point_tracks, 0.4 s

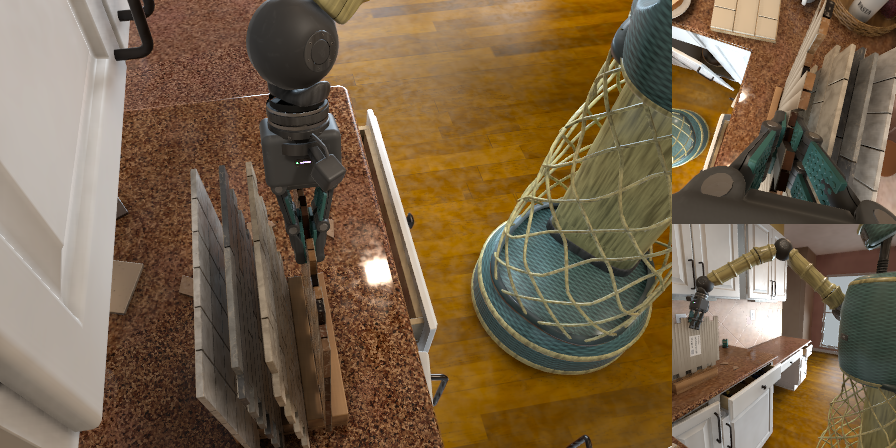R -34 18 656, 3 82 57, -99 11 -11, 8. Camera 870, 0 -57 -82
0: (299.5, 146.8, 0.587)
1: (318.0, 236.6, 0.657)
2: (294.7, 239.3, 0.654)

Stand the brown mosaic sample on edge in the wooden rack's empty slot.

0: (301.8, 150.8, 0.595)
1: (316.5, 239.6, 0.664)
2: (300.0, 241.6, 0.662)
